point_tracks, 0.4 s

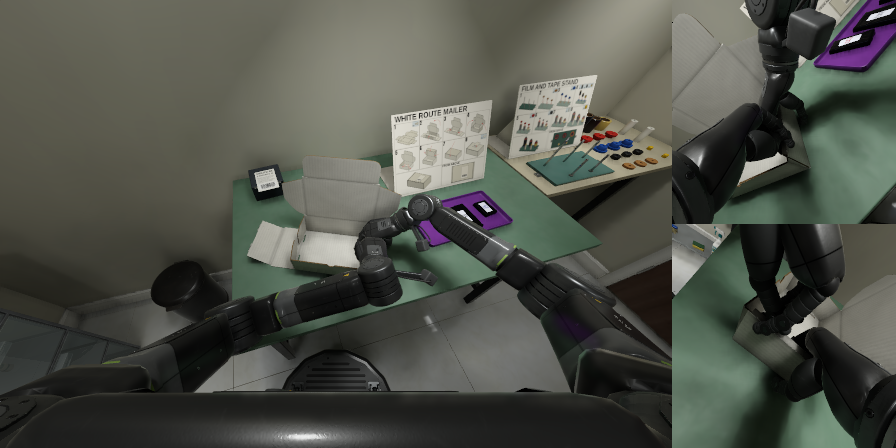R 119 85 723, -4 62 78, -100 -5 -1, 27, tips 15 26 124, 21 68 126, 4 67 125, -13 68 122, -27 70 109. L 107 108 638, 2 48 88, -6 88 -48, 0, tips 16 -73 108, 23 -46 122, 4 -44 122, -13 -51 122, -28 -53 109. Base. Head 0 52. Camera 643, 0 -62 -79
0: (379.2, 226.8, 0.629)
1: (379.3, 249.7, 0.723)
2: (364.7, 249.0, 0.723)
3: (0.015, 0.026, 0.124)
4: (0.021, 0.068, 0.126)
5: (0.004, 0.067, 0.125)
6: (-0.013, 0.068, 0.122)
7: (-0.027, 0.070, 0.109)
10: (378.9, 244.4, 0.532)
11: (372.5, 264.4, 0.633)
12: (372.4, 257.6, 0.642)
13: (0.016, -0.073, 0.108)
14: (0.023, -0.046, 0.122)
15: (0.004, -0.044, 0.122)
16: (-0.013, -0.051, 0.122)
17: (-0.028, -0.053, 0.109)
base: (0.000, 0.000, 0.000)
head: (-0.001, 0.900)

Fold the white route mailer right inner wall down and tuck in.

0: (379.0, 225.1, 0.626)
1: (379.0, 247.7, 0.722)
2: (364.7, 248.6, 0.718)
3: (0.015, 0.025, 0.124)
4: (0.021, 0.068, 0.125)
5: (0.004, 0.067, 0.126)
10: (378.9, 241.3, 0.529)
11: (372.2, 262.6, 0.628)
12: (372.0, 255.9, 0.638)
13: (0.018, -0.071, 0.111)
14: (0.020, -0.037, 0.118)
15: (0.004, -0.042, 0.121)
17: (-0.028, -0.054, 0.109)
head: (0.001, 0.899)
